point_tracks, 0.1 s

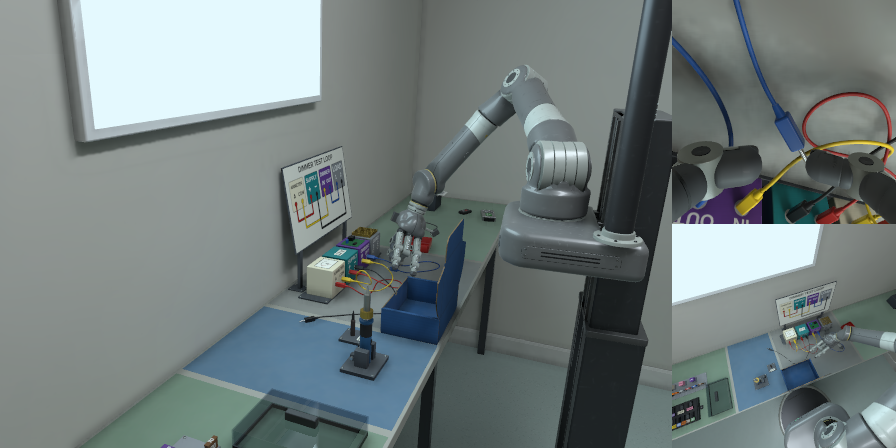R 185 121 1790, -39 91 14, 13 20 -97, 28, tips 0 -27 157, 30 124 157, 0 25 160, -30 123 159. Base. Camera 1506, 2 -95 -30
0: (407.6, 226.8, 1.774)
1: (390.8, 258.7, 1.813)
2: (394.2, 262.7, 1.767)
3: (0.000, -0.027, 0.157)
4: (0.030, 0.124, 0.157)
5: (0.000, 0.025, 0.160)
6: (-0.030, 0.123, 0.159)
base: (0.000, 0.000, 0.000)

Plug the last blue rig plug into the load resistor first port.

0: (409.9, 229.5, 1.785)
1: (391.3, 261.4, 1.815)
2: (395.9, 264.7, 1.769)
6: (-0.030, 0.125, 0.156)
